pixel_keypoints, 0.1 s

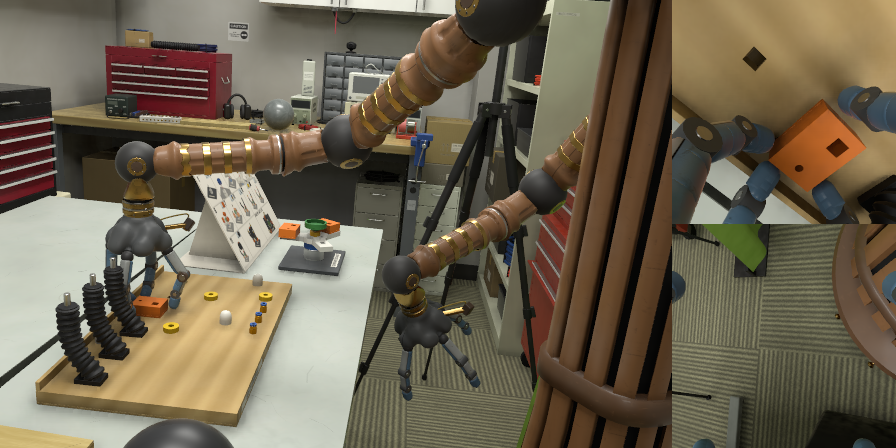R 240 323 1426, 36 76 53, -70 60 -38, 195, tips 0 -110 179, 109 0 179, 0 109 179, -109 0 179. L -404 152 1245, -7 96 28, 99 9 -6, 69, tips 0 70 179, 24 0 178, 0 -19 177, -50 0 179. Base. Camera 1311, 7 -96 -28

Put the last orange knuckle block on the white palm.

R585651500i500500500m500500500r500500500 L304527500323612501287607500t500491500i491500500m500506502r509500500 B500500500
